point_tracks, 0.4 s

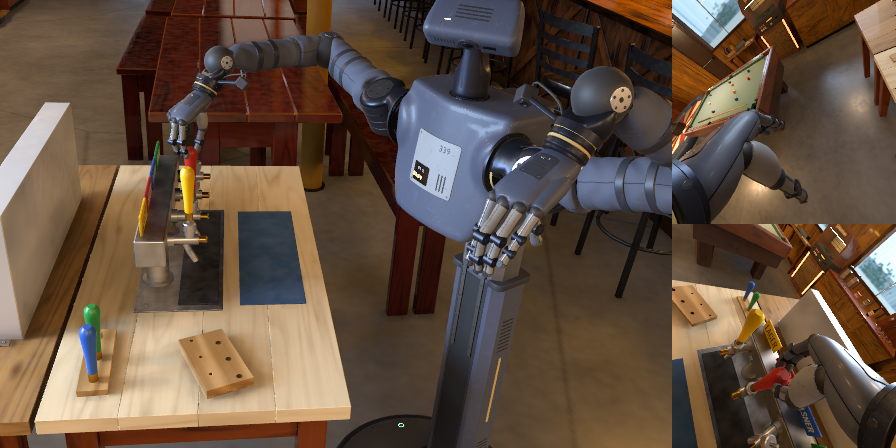R -346 -175 1673, -7 89 45, -66 29 -69, 22, tips 15 28 124, 24 65 126, 7 65 125, -10 43 56, -22 42 51. L 221 32 913, -6 88 47, 82 -22 52, 96, tips 15 12 123, 21 -106 124, 4 -106 125, -13 -107 122, -28 -104 102. Base. Camera 969, 6 -88 -47
0: (188.2, 100.4, 1.619)
1: (196.3, 147.4, 1.688)
2: (182.2, 151.3, 1.658)
3: (0.015, 0.028, 0.124)
4: (0.024, 0.065, 0.126)
5: (0.007, 0.065, 0.125)
6: (-0.010, 0.043, 0.056)
7: (-0.022, 0.042, 0.051)
10: (522.4, 161.9, 0.857)
11: (535.3, 237.1, 0.943)
12: (472.9, 258.3, 0.882)
13: (0.015, 0.012, 0.123)
14: (0.021, -0.106, 0.124)
15: (0.004, -0.106, 0.125)
16: (-0.013, -0.107, 0.122)
17: (-0.028, -0.104, 0.102)
base: (0.000, 0.000, 0.000)

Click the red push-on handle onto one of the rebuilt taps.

0: (188.5, 100.1, 1.618)
1: (198.4, 146.6, 1.690)
2: (180.8, 151.5, 1.654)
3: (0.015, 0.021, 0.124)
4: (0.024, 0.071, 0.126)
5: (0.006, 0.071, 0.126)
7: (-0.021, 0.041, 0.051)
10: (523.2, 162.8, 0.856)
11: (536.0, 237.9, 0.943)
12: (473.6, 259.1, 0.882)
